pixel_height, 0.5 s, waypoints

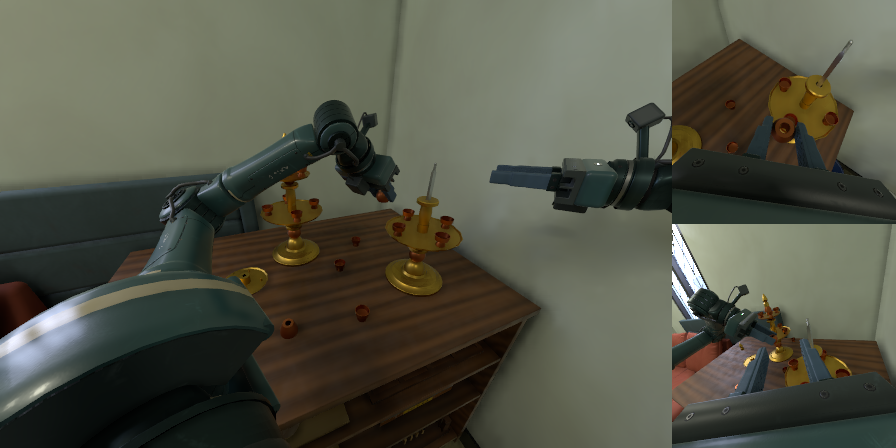R 289 103 386, -75 8 66, 66 0 75, 44. L 106 171 478, 52 69 51, 71 -1 -71, 31. Base. Head 49 27. Camera 444, 0 46 89, 100 0 0

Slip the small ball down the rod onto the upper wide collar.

R501173341 L438141378500506500469 B500500500
